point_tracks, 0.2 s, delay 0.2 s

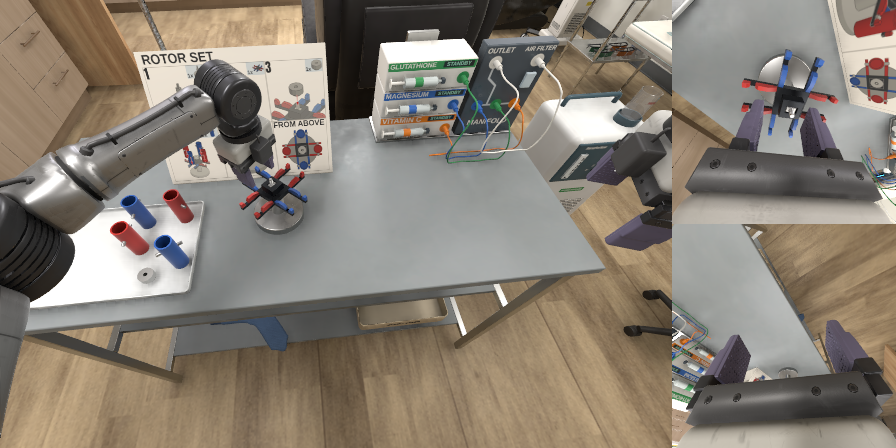R 355 -24 373, -1 56 83, -24 81 -54, 94. L -161 -109 593, 0 49 87, 55 -72 41, 47. Base. Camera 584, 0 -57 -82
0: (721.6, 124.6, 0.273)
1: (605.7, 171.7, 0.404)
2: (630.6, 241.9, 0.342)
10: (237.6, 120.8, 0.488)
11: (265.5, 157.7, 0.607)
12: (243.0, 179.6, 0.579)
base: (0.000, 0.000, 0.000)

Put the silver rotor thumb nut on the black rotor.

0: (720.4, 125.5, 0.273)
1: (604.9, 172.3, 0.404)
2: (629.8, 242.6, 0.342)
10: (167.2, 144.3, 0.440)
11: (209.3, 166.2, 0.564)
12: (191.2, 196.4, 0.544)
